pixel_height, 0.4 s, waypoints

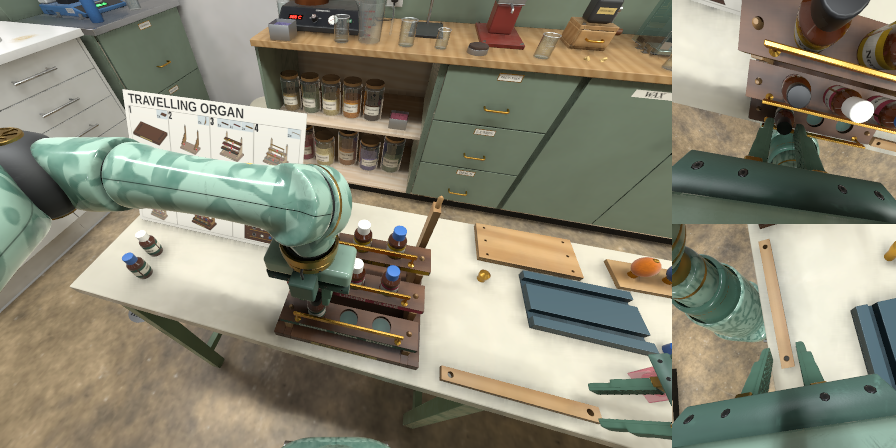R 390 462 46, -46 88 11, 24 0 97, 33. L -34 399 189, -2 100 1, 97 2 -22, 28. Base. Head 0 50. Camera 519, 0 77 64, 100 0 0

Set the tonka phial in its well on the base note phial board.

R606405056 L279275138500500500511 B500500500
